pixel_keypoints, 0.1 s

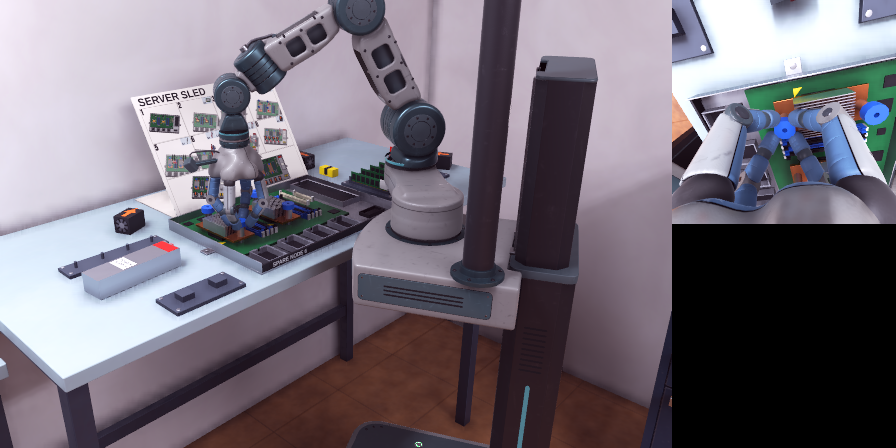R -201 -11 1359, 0 92 39, 18 -38 91, 23, tips 0 -20 157, 21 0 157, 0 23 157, -21 0 158. Base. Camera 584, 0 -92 -39

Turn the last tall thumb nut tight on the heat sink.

R400407501399496498406483503t500496500i505500500m500504500r496500500 B500500500
